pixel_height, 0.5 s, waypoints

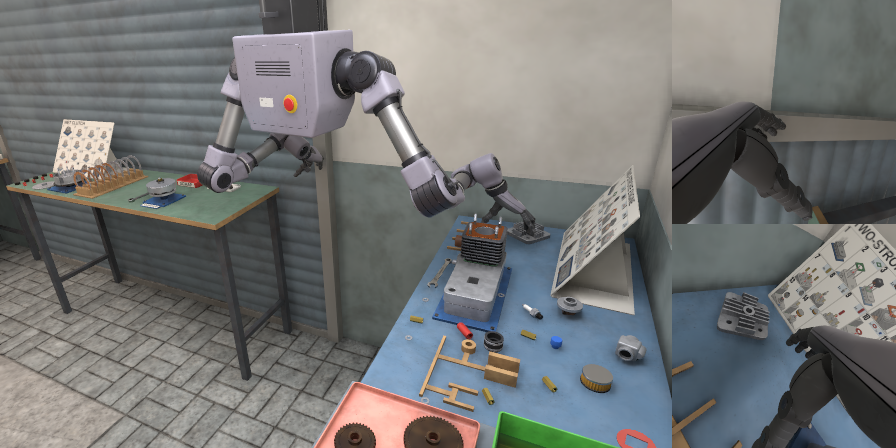R 504 623 1255, -13 99 -1, 99 13 -8, 96, tips 15 -25 117, 27 119 116, 5 120 117, -17 120 114, -42 114 94. L -145 538 1713, -37 74 56, -78 8 -62, 96, tips 15 12 123, 26 -105 124, 5 -106 125, -16 -106 122, -40 -102 103. Base. Camera 707, -2 42 91, 100 6 0

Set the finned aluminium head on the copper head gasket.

R529220054506443485500t500499500i500500500m500500500r500500500l500500500 L307169169 B500500500
